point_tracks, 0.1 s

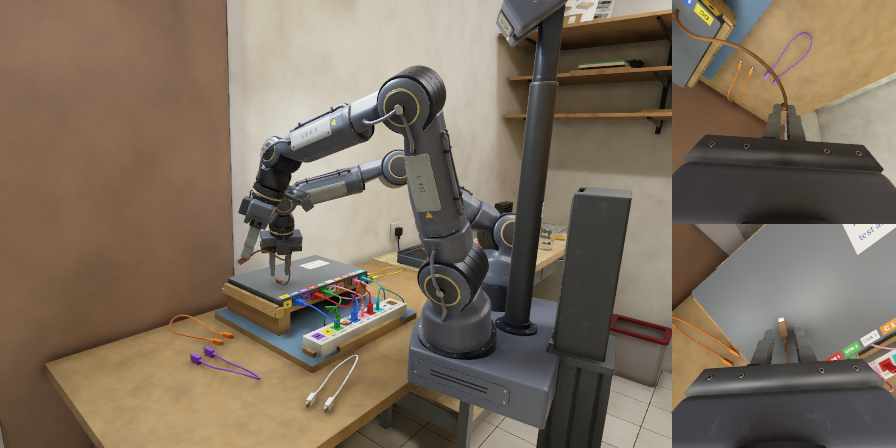R -161 133 1218, -10 89 44, 96 -4 28, 30. L -194 60 933, -36 91 19, 3 21 -98, 8. Base. Camera 543, 2 -98 -21
0: (280.4, 232.5, 1.165)
1: (270.0, 270.1, 1.211)
2: (287.3, 269.0, 1.225)
10: (264.5, 199.8, 0.910)
11: (245.1, 252.2, 0.919)
12: (247.3, 248.7, 0.946)
base: (0.000, 0.000, 0.000)

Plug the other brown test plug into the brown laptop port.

0: (280.2, 238.5, 1.168)
1: (269.4, 276.1, 1.212)
2: (286.4, 274.5, 1.229)
10: (264.4, 199.8, 0.910)
11: (245.4, 251.7, 0.923)
12: (247.0, 249.2, 0.942)
